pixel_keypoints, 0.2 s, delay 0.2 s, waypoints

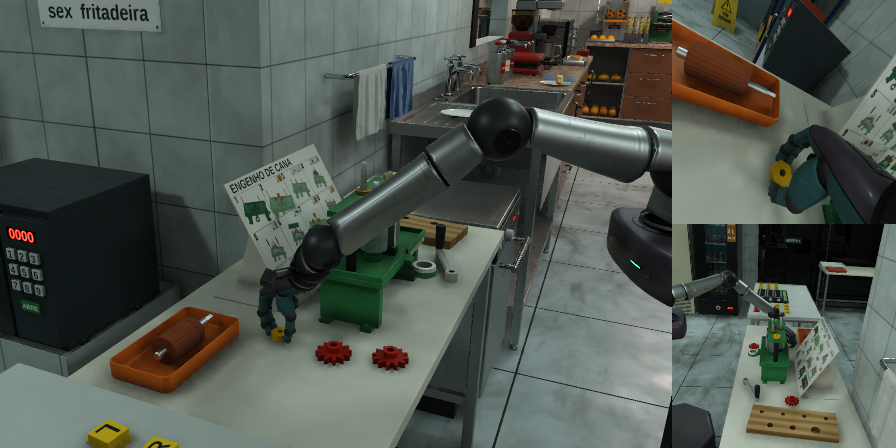R -112 208 1241, -1 94 34, -69 -26 68, 32, tips 15 20 124, 24 65 125, 6 69 125, -10 40 66, -21 39 60. Base. Camera 1380, 1 -94 -34

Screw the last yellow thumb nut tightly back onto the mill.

R440561495447650500437642490t500510499i500497499m500497500r500500498l500500497 B500500499
